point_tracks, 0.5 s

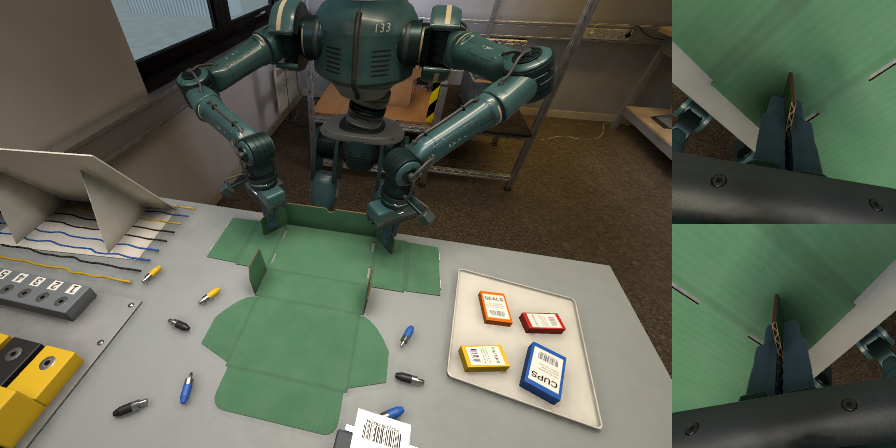R -168 -5 807, 0 74 67, -65 -51 57, 2. L 126 39 763, -2 73 68, -90 28 -33, 2. Base. Camera 581, 0 -74 -68
0: (262.6, 182.7, 0.726)
1: (272.3, 223.4, 0.801)
2: (267.7, 219.1, 0.813)
10: (394.1, 200.7, 0.681)
11: (382.9, 240.5, 0.759)
12: (390.6, 237.7, 0.766)
base: (0.000, 0.000, 0.000)

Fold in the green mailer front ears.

0: (281.3, 188.4, 0.713)
1: (291.2, 226.4, 0.795)
2: (282.7, 227.6, 0.792)
10: (371.3, 200.0, 0.684)
11: (363.0, 237.1, 0.769)
12: (370.0, 240.6, 0.760)
